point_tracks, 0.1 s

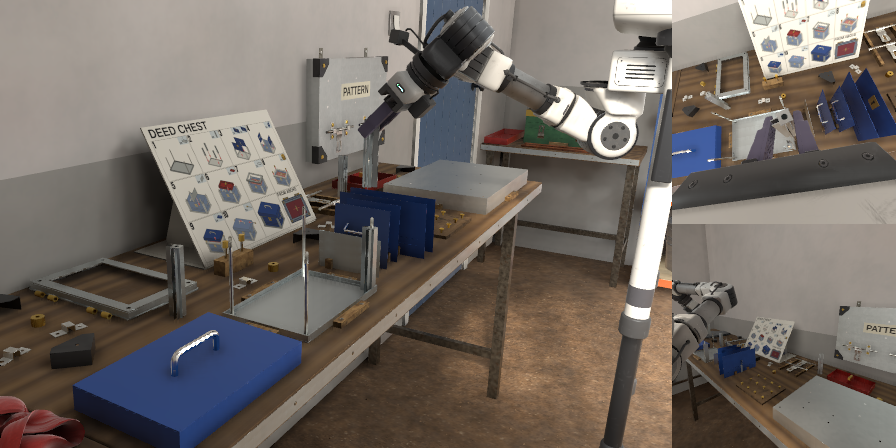R 60 -165 1100, -63 57 52, 48 -24 84, 26. Base. Camera 445, 2 -96 -28
0: (419.0, 79.3, 1.037)
1: (364.0, 128.7, 1.081)
2: (375.8, 125.7, 1.119)
base: (0.000, 0.000, 0.000)

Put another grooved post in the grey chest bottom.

0: (422.8, 92.7, 1.020)
1: (370.0, 141.4, 1.074)
2: (375.1, 139.9, 1.091)
